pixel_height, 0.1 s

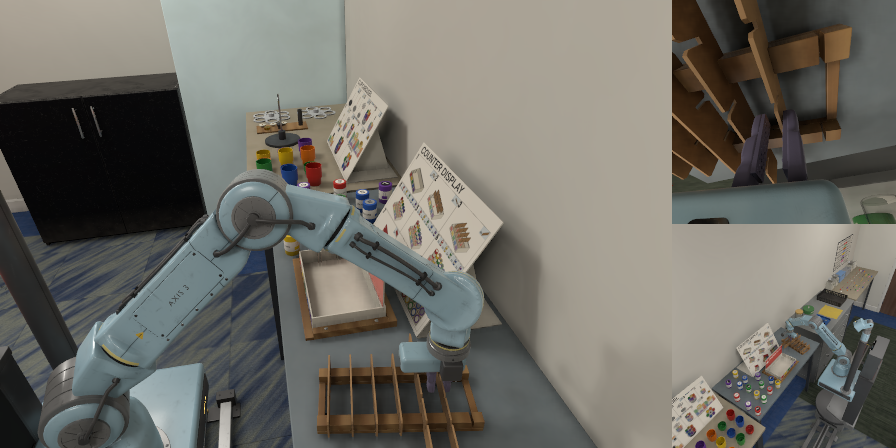R 163 649 512, 0 100 -1, 100 0 -1, 15. Base. Camera 694, -2 52 85, 100 4 0

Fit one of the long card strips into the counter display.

R442383045 B500500500
